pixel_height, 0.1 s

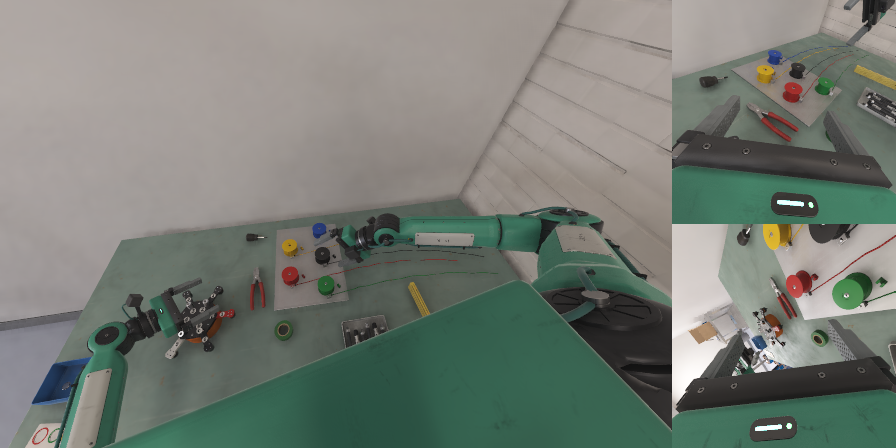R -18 614 389, -76 65 6, 63 75 -19, 110. L -390 654 267, 68 30 67, 70 -1 -71, 110. Base. Head -20 50. Camera 843, 0 77 64, 100 0 0

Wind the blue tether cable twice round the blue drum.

R341251203522491473500 L204294188 B500500500 E501500
